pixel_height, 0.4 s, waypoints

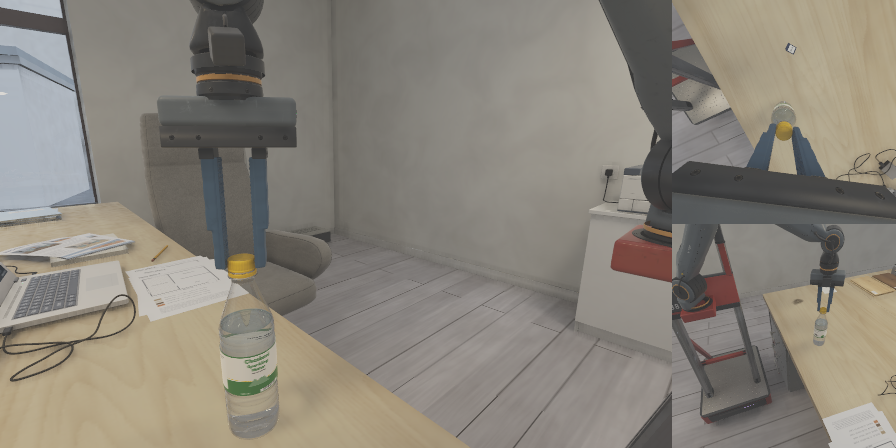R -108 118 365, -2 100 0, -99 -1 -13, 30. Camera 337, 0 22 97, 100 1 0

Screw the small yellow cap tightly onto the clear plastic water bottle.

R244272197500524499470
